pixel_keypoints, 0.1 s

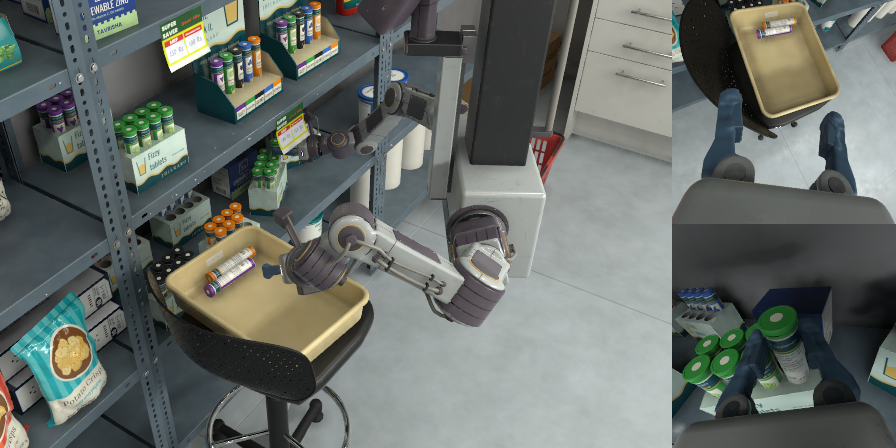R -164 -217 2148, -98 2 19, 14 -61 78, 26. L -71 70 1264, -28 7 96, 94 -18 28, 72. Base. Camera 1815, 0 -79 -62

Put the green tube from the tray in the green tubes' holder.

R483382500441388505442382496 B500500500
